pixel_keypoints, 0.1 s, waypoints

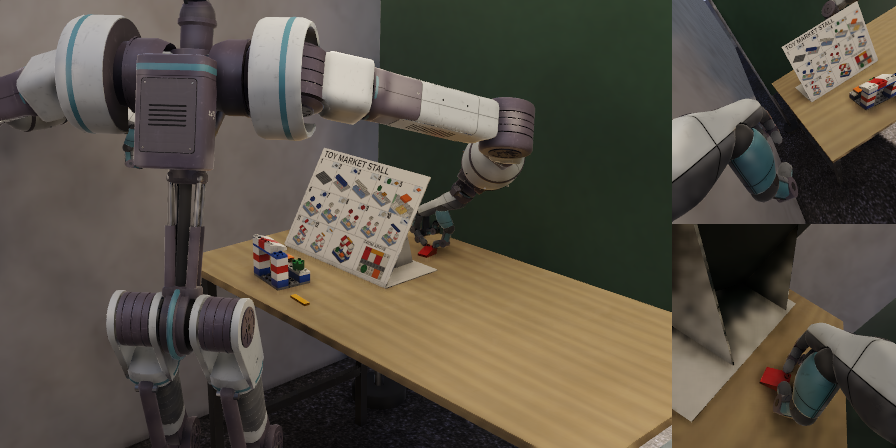R 264 63 2341, -7 97 21, -74 -19 65, 8, tips 24 37 134, 27 76 136, 9 55 81. L -509 -153 2291, 4 98 20, -83 15 -54, 23, tips 24 -28 133, 25 -88 135, 8 -55 93. Base. Camera 826, 0 -95 -32

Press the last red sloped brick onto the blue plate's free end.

R596428490597492491590490488t501511496i502490495m500501497 L311350500306417499324414501t500500500i500500500m500500500 B500500500
